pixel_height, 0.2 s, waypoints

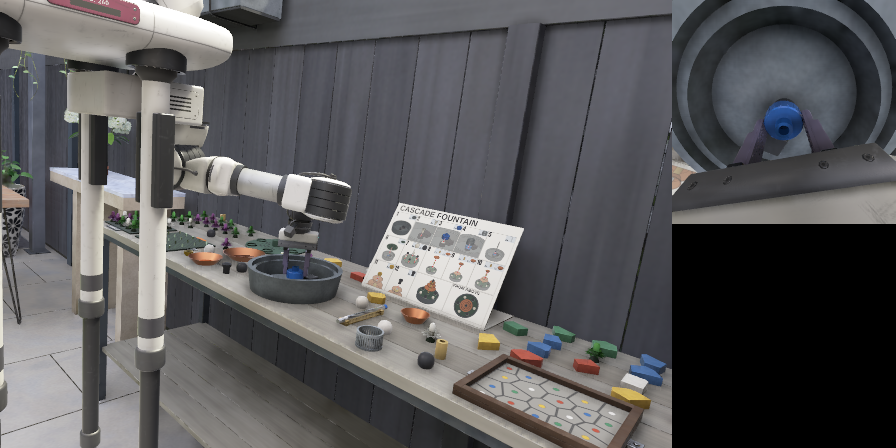R -79 390 1349, 0 100 0, -100 0 4, 49. Base. Camera 446, 2 17 98, 99 -11 0

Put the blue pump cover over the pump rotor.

R294271052500501500495 B500500500
